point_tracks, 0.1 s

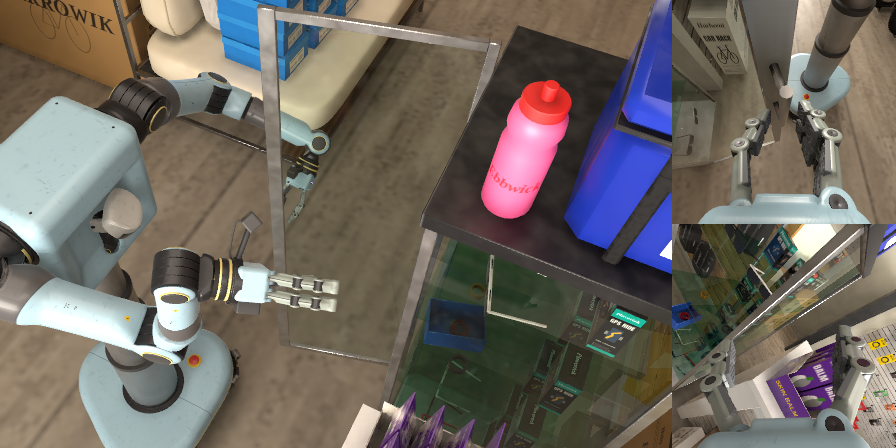R -16 101 1014, 95 12 30, 29 8 -95, 104. L -148 -22 1835, -43 89 13, -85 -45 26, 33. Camera 1629, 4 -59 -81
0: (249.2, 280.9, 0.978)
1: (314.3, 281.2, 1.073)
2: (336.5, 295.0, 0.955)
10: (300.6, 177.0, 1.819)
11: (275.0, 211.1, 1.842)
12: (290.5, 219.4, 1.828)

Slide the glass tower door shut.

0: (249.1, 280.8, 0.978)
1: (314.2, 281.0, 1.073)
2: (336.4, 294.9, 0.955)
10: (298.4, 180.3, 1.818)
11: (272.8, 214.5, 1.840)
12: (288.3, 222.8, 1.826)
